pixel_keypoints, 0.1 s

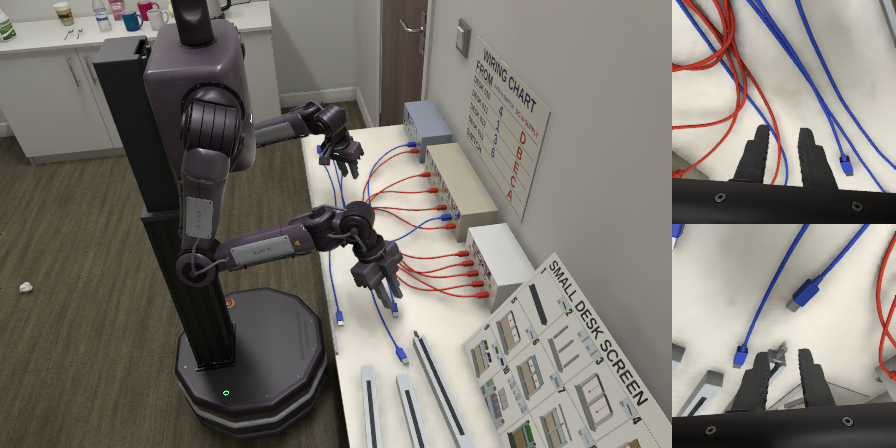R 125 164 1118, 39 82 43, 65 -57 49, 26. L 41 -150 1486, 26 59 76, -84 -25 48, 26. Base. Camera 1699, -4 -76 -65

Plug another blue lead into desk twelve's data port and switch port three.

R536545500549619500561599500 L503380499506420499520425499 B500555500
